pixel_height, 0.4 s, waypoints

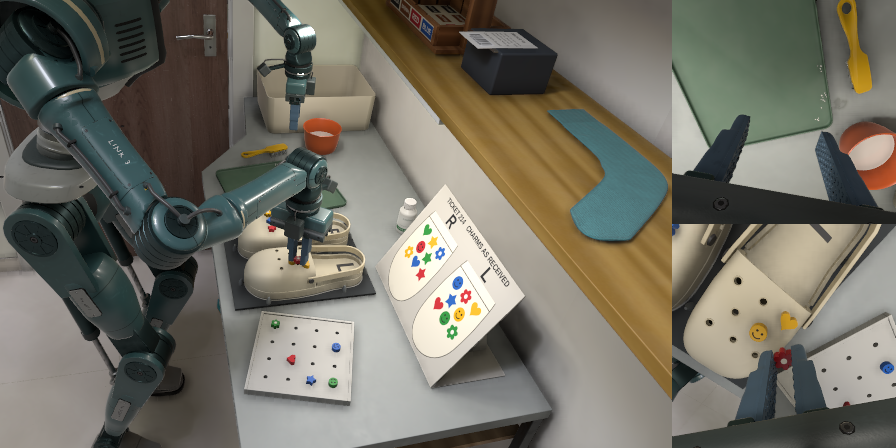R 3 751 858, 0 100 -1, 93 0 -37, 15. L -35 688 1319, 0 100 1, 3 -1 100, 60. Base. Camera 868, 6 61 79, 99 -10 0

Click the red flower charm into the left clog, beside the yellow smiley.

R303242116500487500485 L294118181
